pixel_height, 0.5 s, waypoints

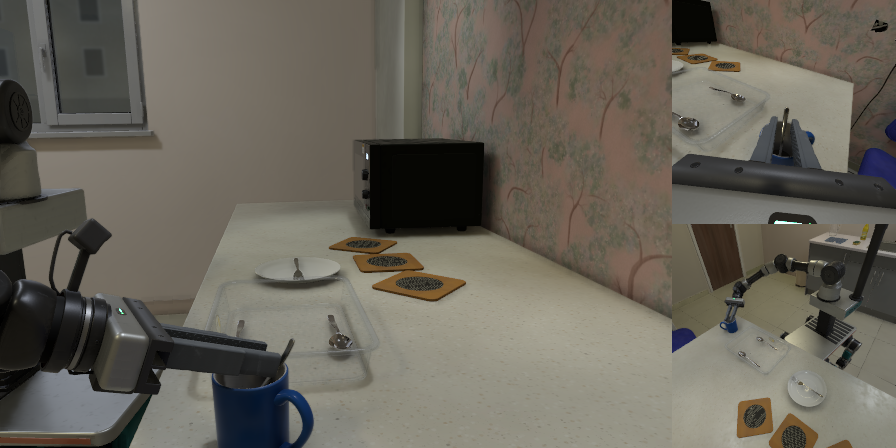R -85 242 516, 79 37 49, 53 0 -85, 24. Camera 349, 0 19 98, 100 2 0

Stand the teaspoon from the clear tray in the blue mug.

R232333140
